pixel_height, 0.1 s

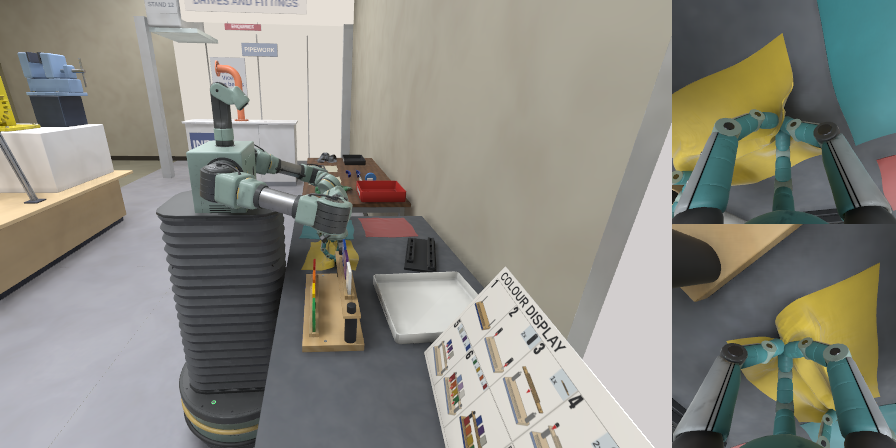R 5 581 1113, 0 100 0, -54 0 84, 0, tips 0 -7 144, 5 5 139, -8 6 144. L -21 581 1288, 0 100 0, -4 0 100, 5, tips 0 2 144, 12 -9 144, -11 -8 143. Base. Camera 617, 1 37 93, 100 -1 0

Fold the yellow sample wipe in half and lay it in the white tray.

R334255046500500500499t500513492i494494495m517488487 L328236046500500500495t500486491i483512489m516511489 B500500500
